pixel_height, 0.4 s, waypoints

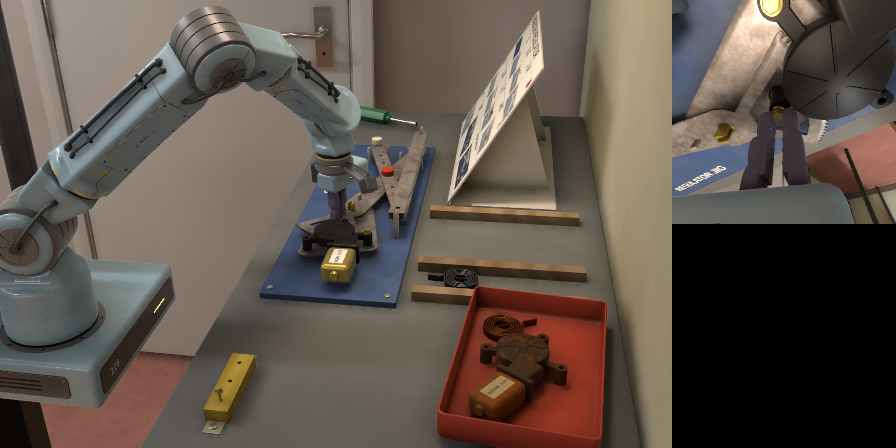R -26 673 1362, 0 100 0, -60 0 -80, 8. Base. Camera 727, -2 46 89, 100 4 0

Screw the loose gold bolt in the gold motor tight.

R336211054500592500492 B500500500
